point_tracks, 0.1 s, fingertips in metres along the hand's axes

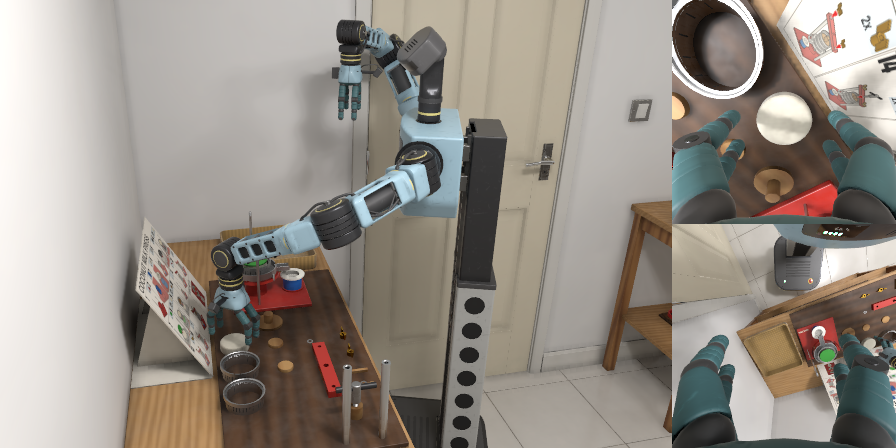R 40 -333 1860, -1 92 40, -13 40 -91, 112, tips 19 -66 131, 19 66 131, -19 66 131, -19 -66 131. L -260 272 1617, -2 91 41, -91 -18 37, 91, tips 19 54 131, 19 -54 131, -19 -54 131, -19 54 131. Base. Camera 967, 1 -92 -40
0: (349.5, 67.8, 1.812)
1: (351.2, 104.2, 1.920)
2: (346.3, 114.8, 1.800)
3 thumb: (0.019, -0.066, 0.131)
4 index: (0.019, 0.066, 0.131)
5 middle: (-0.019, 0.066, 0.131)
6 ring: (-0.019, -0.066, 0.131)
10: (230.4, 288.8, 1.569)
11: (214.5, 324.6, 1.638)
12: (251.6, 335.3, 1.596)
13 thumb: (0.019, 0.054, 0.131)
14 index: (0.019, -0.054, 0.131)
15 middle: (-0.019, -0.054, 0.131)
16 ring: (-0.019, 0.054, 0.131)
base: (0.000, 0.000, 0.000)

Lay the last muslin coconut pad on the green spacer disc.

10: (230.4, 290.6, 1.570)
11: (215.3, 326.5, 1.639)
12: (250.7, 336.8, 1.599)
13 thumb: (0.019, 0.049, 0.131)
14 index: (0.019, -0.050, 0.131)
15 middle: (-0.019, -0.050, 0.131)
16 ring: (-0.019, 0.050, 0.132)
